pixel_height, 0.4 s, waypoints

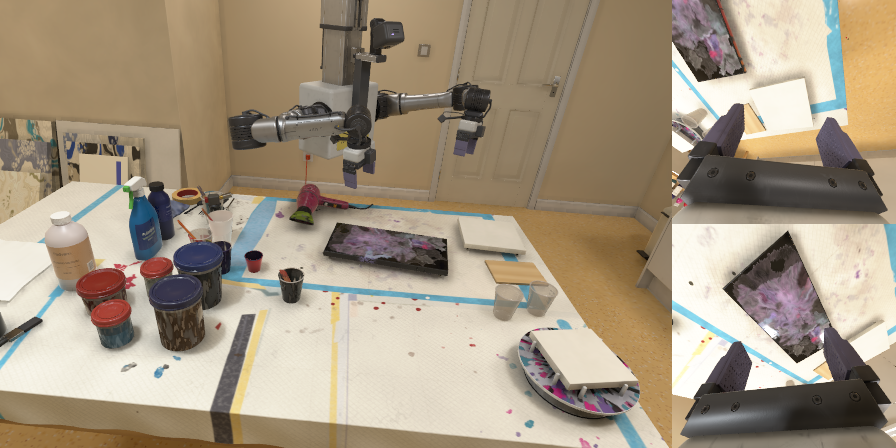R 97 459 1156, 11 98 14, 57 -18 80, 89. L 469 433 1373, -9 99 -15, 57 17 80, 89. Base. Camera 725, 3 48 88, 100 -5 0

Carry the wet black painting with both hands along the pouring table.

R366183259522485484497 L444157275475484512497
